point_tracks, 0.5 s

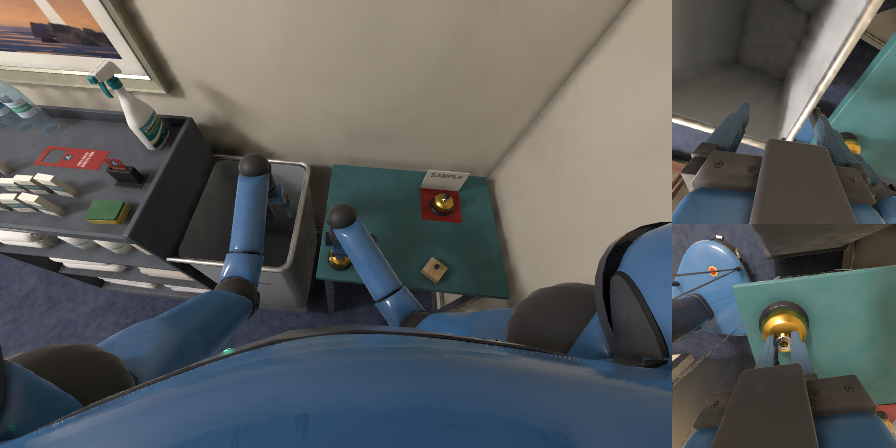R 15 91 863, 0 48 88, 3 -88 48, 21. L -203 -34 860, 0 48 88, 99 -10 5, 94. Base. Camera 1668, 0 -48 -88
0: (340.3, 234.8, 0.757)
1: (339.4, 256.8, 0.853)
2: (339.7, 245.1, 0.873)
10: (263.9, 191.2, 0.754)
11: (290.2, 210.9, 0.863)
12: (255.0, 214.3, 0.857)
base: (0.000, 0.000, 0.000)

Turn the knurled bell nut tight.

0: (340.1, 234.9, 0.759)
1: (336.8, 252.2, 0.862)
2: (342.3, 249.8, 0.866)
10: (263.9, 191.1, 0.755)
11: (290.2, 210.8, 0.863)
12: (255.0, 214.3, 0.857)
